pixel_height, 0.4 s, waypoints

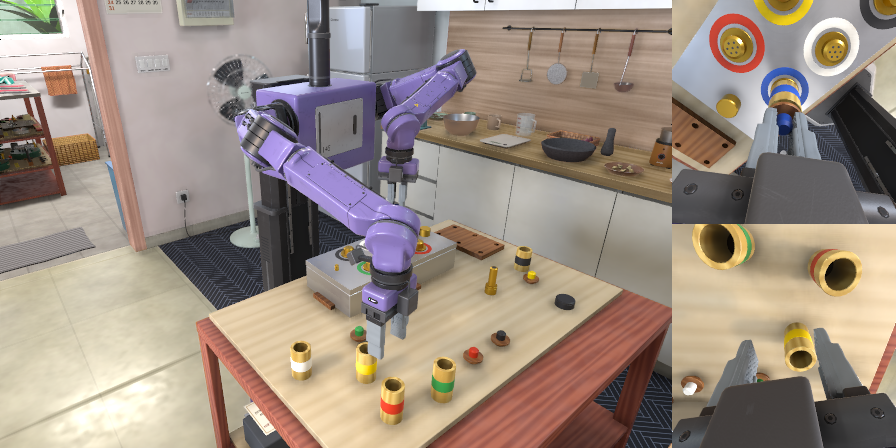R 87 524 649, 0 100 0, -65 0 -76, 58. L 154 454 1101, 0 100 0, -96 0 29, 16. Base. Camera 634, 0 42 91, 100 1 0

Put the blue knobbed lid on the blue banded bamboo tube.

R366339100500506500500 L395208169500500500484 B500500500
